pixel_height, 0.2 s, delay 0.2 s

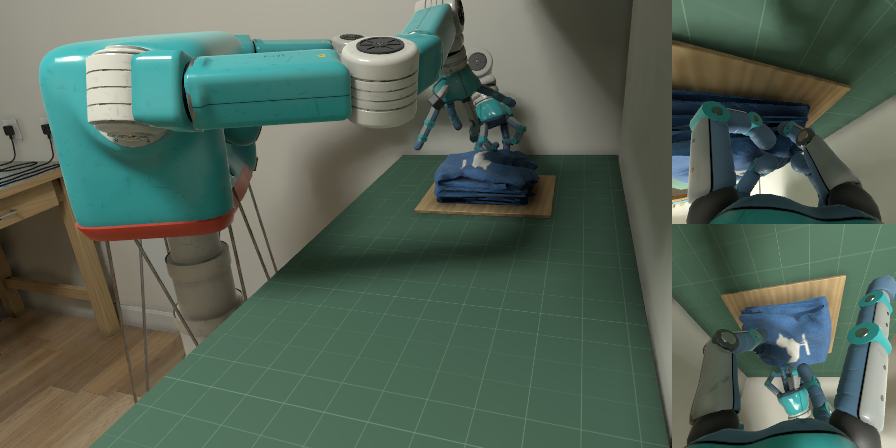R 218 226 969, 23 95 22, -23 -17 96, 50, tips 0 -31 123, 95 0 110, 0 32 123, -97 0 108. L 337 331 1127, 15 87 -47, 76 19 62, 6, tips 0 0 123, 19 0 91, 0 -19 91, -19 0 91. Base. Camera 393, -4 37 93, 99 11 0

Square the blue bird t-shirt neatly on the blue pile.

R464129167500500500501t500500500i501500499m500500500r500500500 L503158060500500500501t500500500i500500500m500500500r500500500 B500500500
